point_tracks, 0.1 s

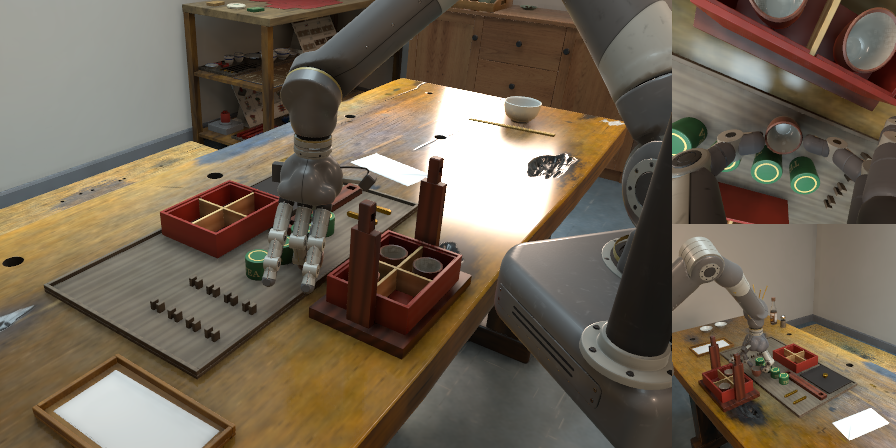R -44 46 1028, -4 90 44, -23 42 -88, 45, tips 0 -35 158, 30 124 158, 0 33 161, -30 124 157. Base. Camera 567, 4 -88 -47
0: (310.7, 184.5, 0.976)
1: (313.9, 241.6, 1.057)
2: (303.7, 259.2, 1.000)
3: (0.000, -0.035, 0.158)
4: (0.030, 0.124, 0.158)
5: (0.000, 0.033, 0.161)
6: (-0.030, 0.124, 0.157)
base: (0.000, 0.000, 0.000)

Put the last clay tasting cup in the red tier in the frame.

0: (310.7, 184.3, 0.975)
1: (313.1, 242.7, 1.052)
2: (304.4, 257.6, 1.004)
3: (0.000, -0.028, 0.158)
4: (0.030, 0.124, 0.157)
5: (0.000, 0.028, 0.161)
